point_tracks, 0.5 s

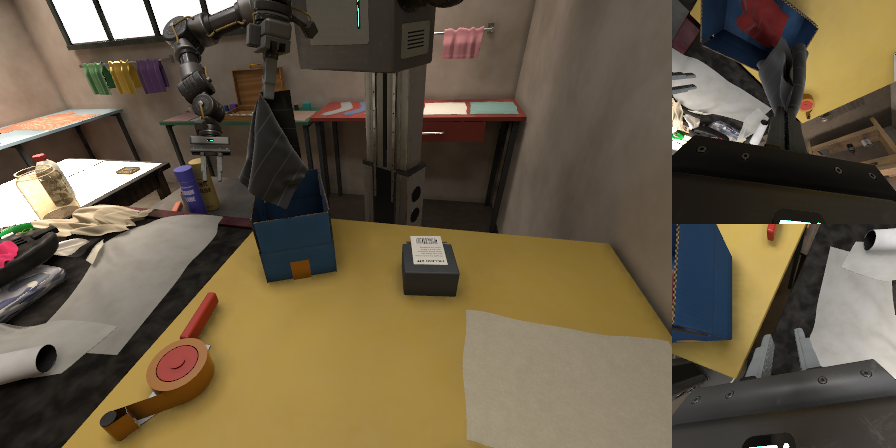R -373 -140 947, 6 100 -3, -95 5 -31, 30. L -138 -268 640, -14 93 35, 40 38 -84, 2. Base. Camera 1366, -8 -84 -54
0: (209.5, 137.2, 0.950)
1: (220.3, 176.6, 0.954)
2: (202.5, 176.7, 0.939)
10: (271.4, 24.3, 0.598)
11: (268.4, 91.9, 0.631)
12: (266.0, 91.6, 0.650)
base: (0.000, 0.000, 0.000)

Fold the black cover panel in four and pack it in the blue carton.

0: (207.6, 135.4, 0.941)
1: (221.3, 172.7, 0.930)
2: (203.1, 173.9, 0.914)
10: (266.5, 23.3, 0.587)
11: (265.0, 92.5, 0.619)
12: (258.4, 91.5, 0.635)
base: (0.000, 0.000, -0.001)
